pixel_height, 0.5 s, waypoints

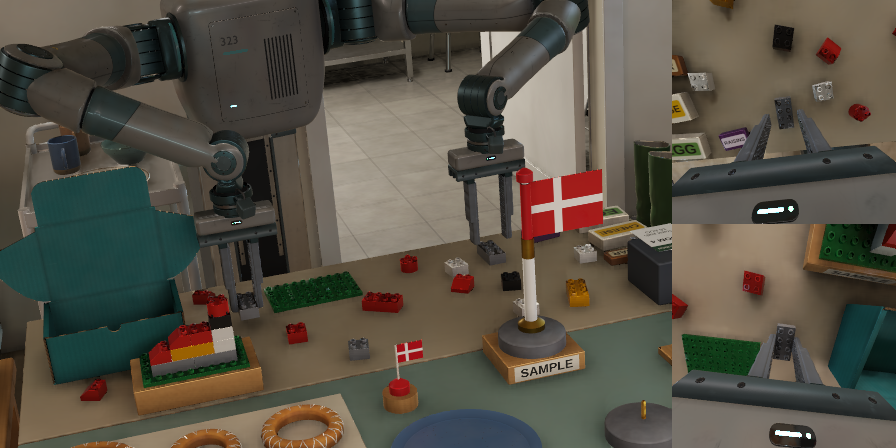R -235 790 1714, -1 100 0, -97 -1 -23, 30. L 201 784 1894, 0 100 -1, -97 0 -25, 50. Base. Camera 832, -4 36 93, 99 10 0

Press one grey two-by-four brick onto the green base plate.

R276278063500569499490 L490233048 B500500500
